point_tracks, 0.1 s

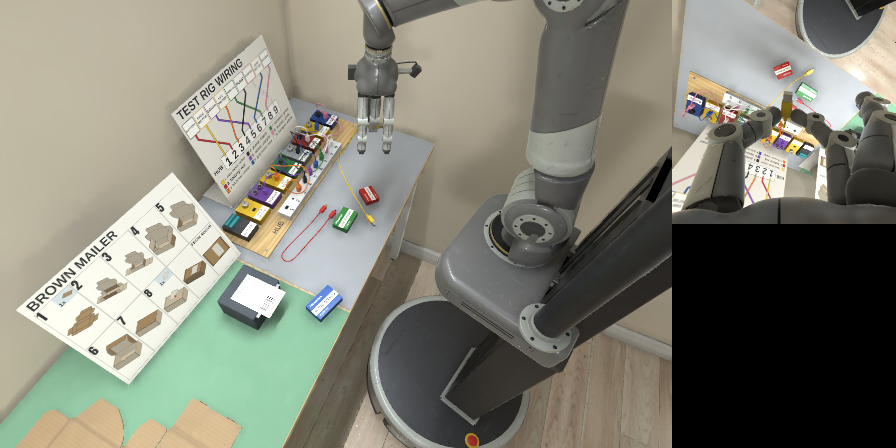R 93 -267 1000, 0 58 81, 0 81 -58, 11, tips 0 -15 175, 30 100 173, 0 19 177, -30 100 174. Base. Camera 1777, 0 -58 -82
0: (374.8, 77.5, 0.903)
1: (370.8, 115.0, 1.009)
2: (371.4, 122.9, 0.991)
3: (0.000, -0.015, 0.175)
4: (0.030, 0.100, 0.173)
5: (0.000, 0.019, 0.177)
6: (-0.030, 0.100, 0.174)
base: (0.000, 0.000, 0.000)

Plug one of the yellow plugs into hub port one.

0: (366.3, 76.4, 0.947)
1: (362.7, 113.5, 1.051)
2: (363.6, 118.4, 1.039)
3: (0.000, -0.012, 0.175)
5: (0.000, 0.013, 0.175)
